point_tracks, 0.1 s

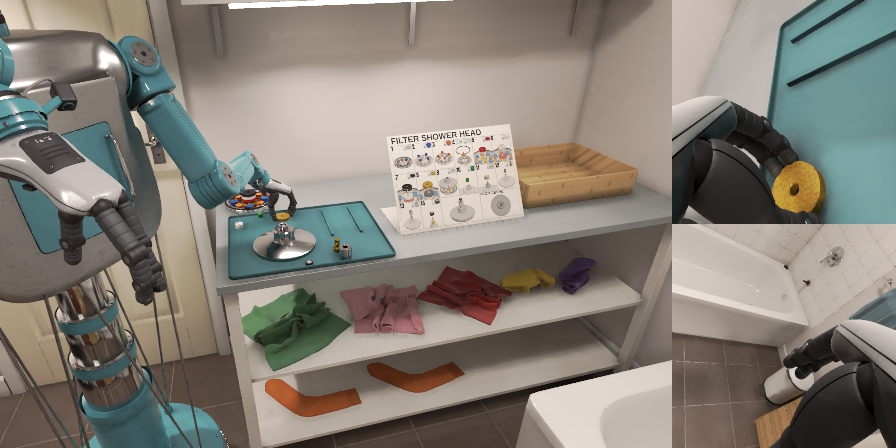R -222 43 434, 3 88 47, 88 20 -43, 96, tips 15 -12 123, 21 106 124, 4 106 125. L -174 -31 1446, 3 88 47, -74 33 -58, 41, tips 15 -17 124, 24 -73 125, 7 -74 125. Base. Camera 1465, -3 -88 -47
0: (71.2, 150.0, 0.378)
1: (72.1, 253.6, 0.459)
2: (150.2, 282.7, 0.409)
3: (0.015, -0.012, 0.123)
4: (0.021, 0.106, 0.124)
5: (0.004, 0.106, 0.125)
10: (278.5, 179.3, 1.390)
11: (274.0, 216.5, 1.429)
12: (289.1, 210.5, 1.464)
13: (0.015, -0.017, 0.124)
14: (0.024, -0.073, 0.125)
15: (0.007, -0.074, 0.125)
base: (0.000, 0.000, 0.000)

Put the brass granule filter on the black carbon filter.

0: (71.6, 149.9, 0.378)
1: (72.3, 253.4, 0.459)
2: (150.5, 282.5, 0.409)
10: (277.7, 175.0, 1.385)
11: (275.1, 211.6, 1.428)
12: (286.6, 207.2, 1.455)
13: (0.016, -0.034, 0.121)
14: (0.023, -0.066, 0.124)
15: (0.007, -0.066, 0.123)
